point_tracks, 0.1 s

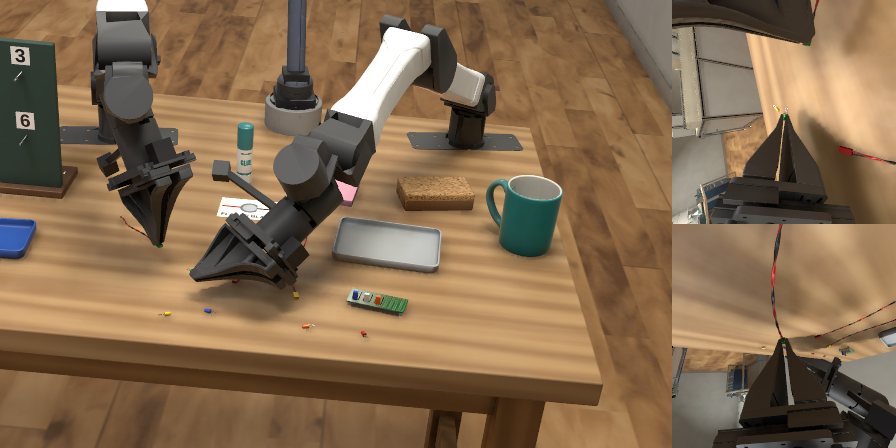R -238 15 1356, 34 94 7, 71 -30 64, 6. L -174 61 1306, -71 69 -14, 34 51 79, 4. Camera 742, 8 -87 -49
0: (123.3, 149.0, 1.348)
1: (147.0, 237.7, 1.348)
2: (162.9, 231.7, 1.364)
10: (266.2, 206.1, 1.323)
11: (202.6, 275.4, 1.315)
12: (194.3, 266.6, 1.297)

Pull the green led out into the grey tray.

0: (123.3, 149.0, 1.348)
1: (147.6, 237.4, 1.349)
2: (161.7, 232.2, 1.364)
10: (266.4, 206.1, 1.323)
11: (202.7, 275.2, 1.315)
12: (194.9, 267.1, 1.298)
